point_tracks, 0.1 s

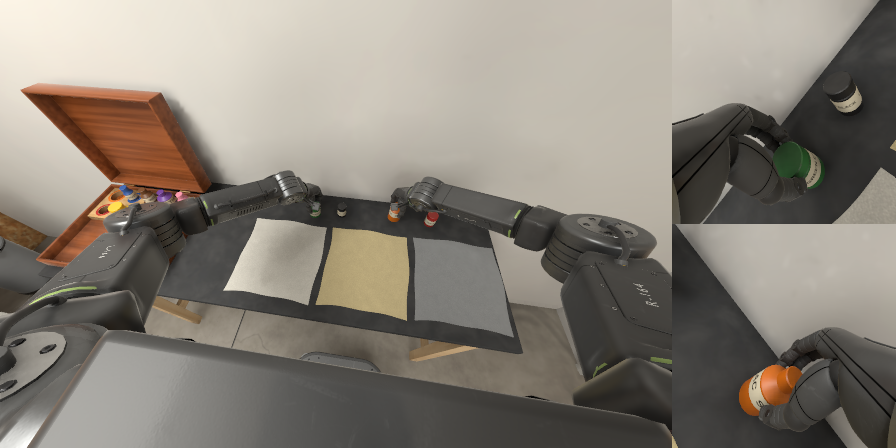R 206 -51 757, 0 57 82, -13 -81 57, 35, tips 13 13 104, 20 61 105, 5 60 105, -9 34 53, -18 33 48. L -75 -61 767, 0 57 82, -40 75 -52, 31, tips 13 -17 104, 20 -61 105, 5 -60 105, -8 -33 50, -18 -33 46. Base. Head 8 55. Camera 1479, 0 -57 -82
0: (405.3, 182.5, 0.658)
1: (398.4, 214.5, 0.741)
2: (393.9, 201.9, 0.772)
3: (0.013, 0.013, 0.104)
4: (0.020, 0.061, 0.105)
5: (0.005, 0.060, 0.105)
6: (-0.009, 0.034, 0.053)
7: (-0.018, 0.033, 0.048)
10: (309.7, 179.6, 0.668)
11: (309.6, 210.6, 0.753)
12: (316.3, 199.9, 0.780)
13: (0.013, -0.017, 0.104)
14: (0.020, -0.061, 0.105)
15: (0.005, -0.060, 0.105)
16: (-0.008, -0.033, 0.050)
17: (-0.018, -0.033, 0.046)
base: (0.000, 0.000, 0.000)
head: (0.141, 0.961)

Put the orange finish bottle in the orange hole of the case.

0: (406.6, 179.2, 0.646)
1: (398.7, 210.3, 0.733)
2: (395.3, 201.0, 0.756)
3: (0.014, 0.026, 0.102)
4: (0.019, 0.053, 0.103)
5: (0.005, 0.053, 0.103)
6: (-0.009, 0.034, 0.051)
7: (-0.017, 0.033, 0.046)
10: (309.1, 176.7, 0.658)
11: (310.0, 207.0, 0.747)
12: (314.9, 199.2, 0.766)
13: (0.015, -0.035, 0.100)
14: (0.019, -0.052, 0.103)
15: (0.005, -0.052, 0.103)
16: (-0.008, -0.034, 0.049)
17: (-0.017, -0.033, 0.045)
